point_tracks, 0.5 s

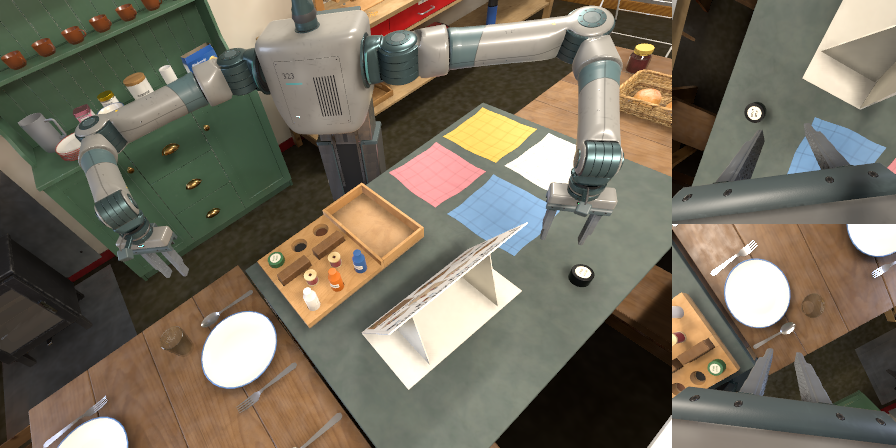R -448 132 1026, 19 64 75, -98 11 16, 41. L 586 32 949, 18 63 75, -93 -14 35, 74. Base. Camera 985, -19 -64 -75
0: (150.6, 244.8, 0.937)
1: (184.7, 269.4, 1.022)
2: (164.9, 271.3, 1.031)
10: (575.9, 204.0, 0.859)
11: (541.0, 232.4, 0.966)
12: (582.5, 238.0, 0.933)
base: (0.000, 0.000, 0.000)

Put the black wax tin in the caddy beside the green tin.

0: (150.6, 244.8, 0.937)
1: (184.7, 269.4, 1.022)
2: (165.0, 271.3, 1.031)
10: (604.3, 230.7, 0.860)
11: (566.8, 257.2, 0.965)
12: (609.0, 261.8, 0.935)
